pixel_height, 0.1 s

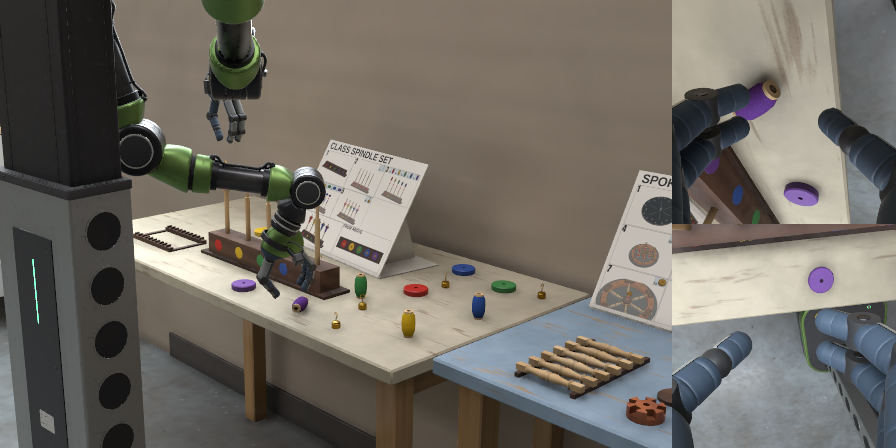R -259 393 2241, 6 100 -4, 66 -7 -75, 41, tips 0 -30 146, 12 28 147, -12 29 147. L -102 666 1936, 10 94 31, -91 21 -36, 44, tips 0 31 145, 12 -30 147, -12 -30 147. Base. Camera 740, 0 26 96, 100 0 0

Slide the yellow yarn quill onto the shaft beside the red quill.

R225134347500500500499t500500500i500501500m500500500 L291282076509521506501t500500500i500500500m500499500 B500500500
